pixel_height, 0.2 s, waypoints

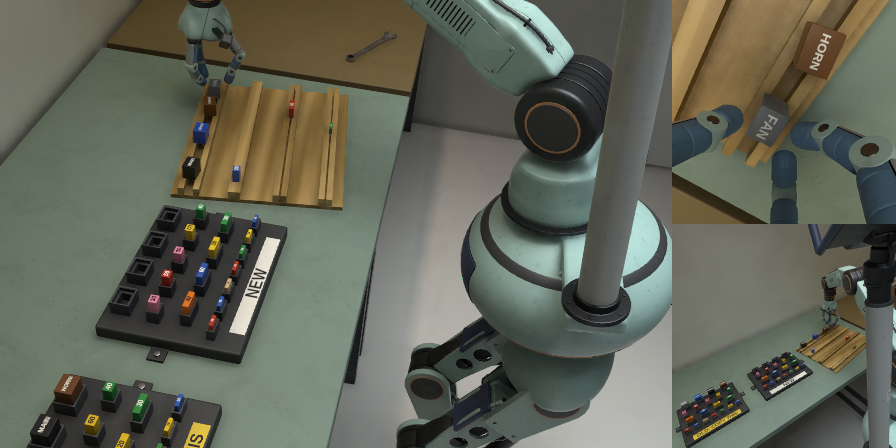R -187 801 1337, 0 100 0, -100 0 0, 29, tips 0 -39 146, 12 7 147, -12 7 147. Base. Camera 864, 4 65 76, 100 -7 0

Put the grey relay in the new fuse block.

R206080051500500500499t500500500i500500500m499500500 B500500500
